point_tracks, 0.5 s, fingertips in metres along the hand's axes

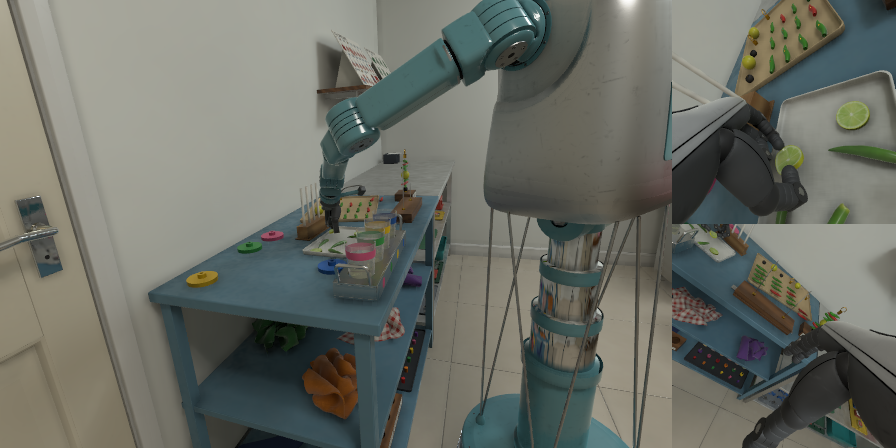R 658 -271 1207, 7 96 28, -86 -9 51, 96, tips 15 -12 123, 21 106 124, 4 106 125. L -7 27 1166, 7 96 25, 23 23 -95, 13, tips 17 -27 106, 17 -66 107, 6 -43 70. Base. Camera 378, -7 -96 -28
0: (534.4, 104.6, 1.173)
1: (551.5, 141.7, 1.178)
2: (512.2, 142.7, 1.237)
3 thumb: (0.015, -0.012, 0.123)
4 index: (0.021, 0.106, 0.124)
5 middle: (0.004, 0.106, 0.125)
10: (330.2, 194.9, 1.136)
11: (334.1, 232.7, 1.151)
12: (331.8, 230.1, 1.182)
13 thumb: (0.017, -0.027, 0.106)
14 index: (0.017, -0.066, 0.107)
15 middle: (0.006, -0.043, 0.070)
base: (0.000, 0.000, 0.000)

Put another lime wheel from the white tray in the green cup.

0: (534.4, 104.6, 1.173)
1: (551.5, 141.7, 1.178)
2: (512.2, 142.7, 1.236)
10: (329.9, 190.9, 1.133)
11: (333.9, 228.9, 1.147)
12: (331.7, 226.4, 1.178)
13 thumb: (0.017, -0.026, 0.106)
15 middle: (0.006, -0.043, 0.072)
